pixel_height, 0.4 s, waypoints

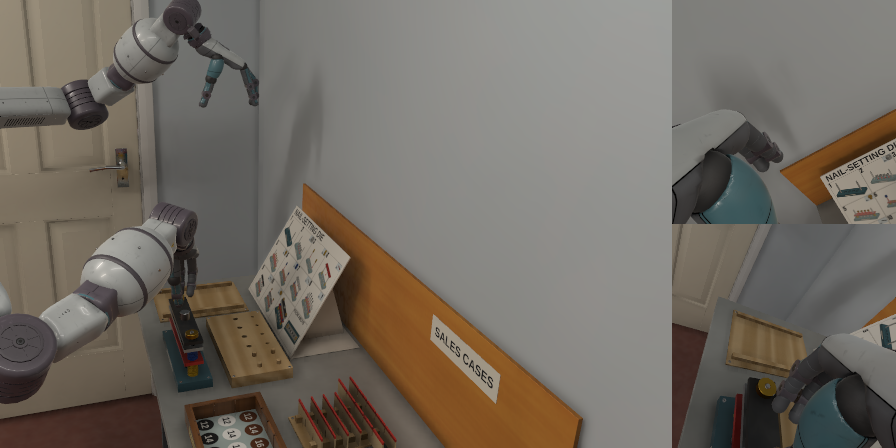R -341 715 1446, 1 100 -1, 6 1 100, 36, tips 22 30 153, 34 86 155, 9 86 155. L -279 300 1806, 0 100 0, -89 0 -45, 119, tips 22 14 152, 30 -130 154, 6 -130 154. Base. Camera 888, 2 34 94, 100 -5 0

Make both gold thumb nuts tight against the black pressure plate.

R178287168501425502499t500500500i500500500m500500499 L228100587500500500500 B500500500
